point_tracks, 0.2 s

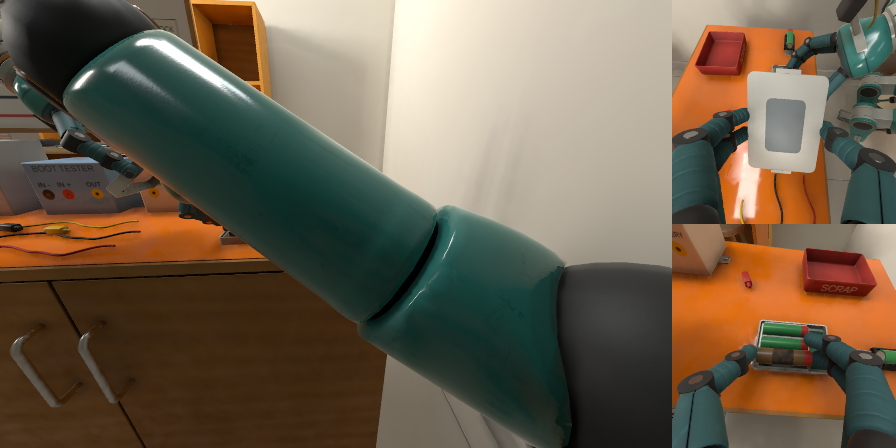R -147 -14 353, -6 34 94, 98 -17 12, 55, tips 0 -38 145, 12 29 146, -12 39 147. L -283 -91 338, 70 63 32, 8 38 -92, 72, tips 0 45 145, 12 -44 146, -12 -44 147. Base. Camera 164, 0 -93 -38
0: (204.0, 172.2, 0.240)
1: (216.6, 218.3, 0.348)
2: (265.9, 210.4, 0.357)
3: (0.000, -0.038, 0.145)
4: (0.012, 0.029, 0.146)
5: (-0.012, 0.039, 0.147)
10: (60.6, 97.8, 0.300)
11: (123.4, 166.9, 0.296)
12: (166.3, 159.0, 0.381)
13: (0.000, 0.045, 0.145)
14: (0.012, -0.044, 0.146)
15: (-0.012, -0.044, 0.147)
base: (0.000, 0.000, 0.000)

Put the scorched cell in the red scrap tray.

0: (205.0, 167.8, 0.239)
1: (221.5, 214.7, 0.348)
2: (261.3, 208.2, 0.356)
3: (0.000, -0.034, 0.145)
5: (-0.012, 0.031, 0.146)
10: (60.5, 97.7, 0.300)
11: (127.7, 166.0, 0.303)
12: (163.5, 159.4, 0.374)
13: (0.000, 0.009, 0.137)
14: (0.012, -0.014, 0.141)
15: (-0.012, -0.012, 0.141)
